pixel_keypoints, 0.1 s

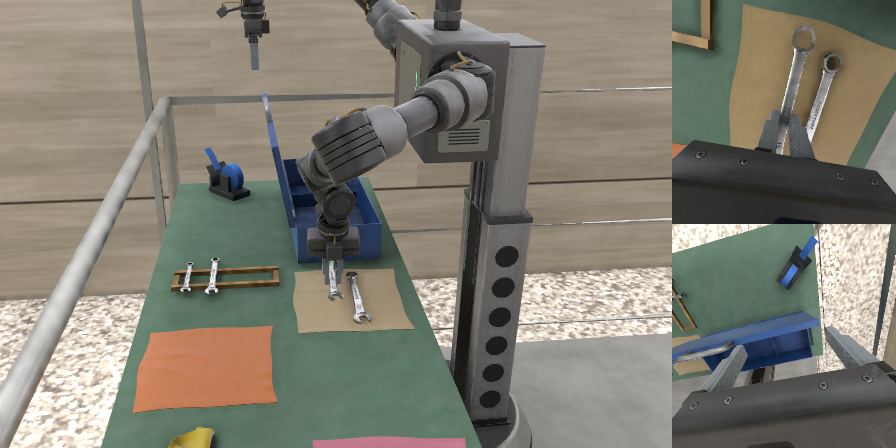R -229 -458 1899, 0 91 41, -12 -41 90, 110. L -8 120 1507, -2 85 53, 100 -3 8, 15. Base. Camera 786, 0 -91 -41

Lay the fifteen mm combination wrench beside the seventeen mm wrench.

R416190500 L503515503506582502498582503 B500500500
